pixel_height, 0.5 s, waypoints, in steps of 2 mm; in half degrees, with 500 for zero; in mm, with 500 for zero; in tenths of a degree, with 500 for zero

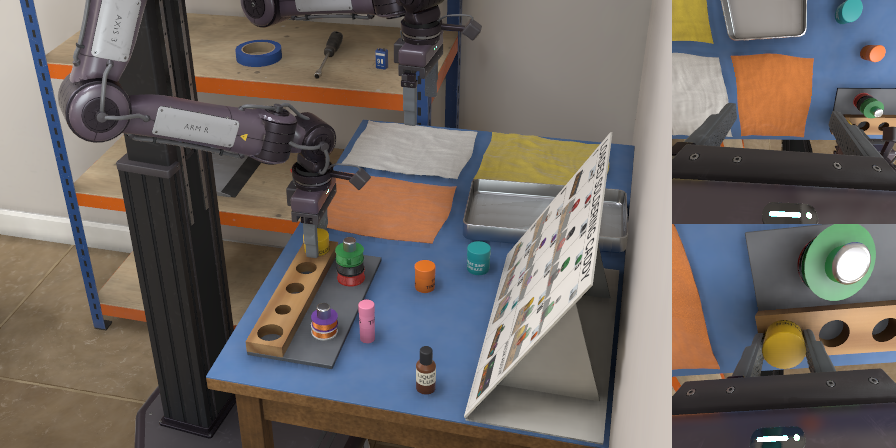R -73 930 1402, 0 100 0, -29 0 -96, 44. L 118 731 1530, 0 100 0, -37 0 -93, 110. Base. Camera 1755, -2 54 84, 100 4 0

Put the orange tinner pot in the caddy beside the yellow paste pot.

R316238415500500500510 L420103512 B500500500
